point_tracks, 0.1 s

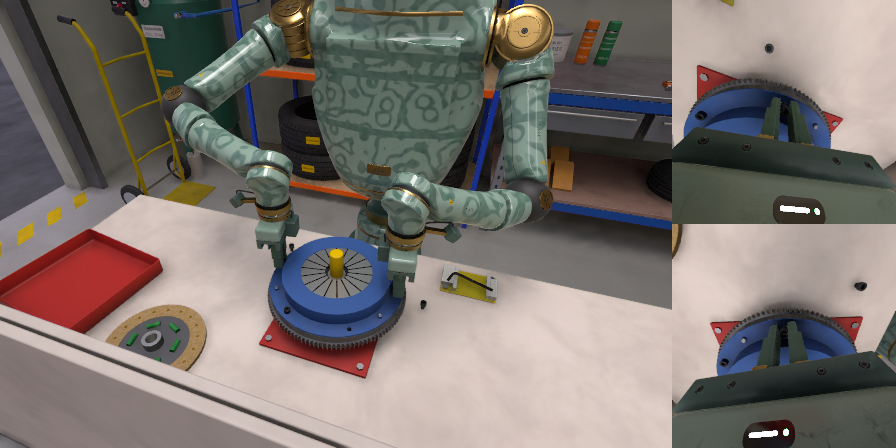R -121 76 812, 1 80 60, 16 -59 79, 12. L 124 126 743, 1 80 60, -19 59 -78, 12. Base. Camera 642, -1 -80 -60
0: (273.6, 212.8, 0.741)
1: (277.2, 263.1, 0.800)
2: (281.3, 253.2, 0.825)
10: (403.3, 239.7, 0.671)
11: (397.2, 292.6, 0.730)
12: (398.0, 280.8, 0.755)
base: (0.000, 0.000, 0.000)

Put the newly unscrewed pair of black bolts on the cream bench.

0: (273.3, 212.6, 0.740)
1: (277.7, 261.0, 0.804)
2: (280.3, 254.9, 0.820)
10: (403.6, 239.8, 0.670)
11: (397.6, 290.4, 0.735)
12: (398.1, 283.1, 0.750)
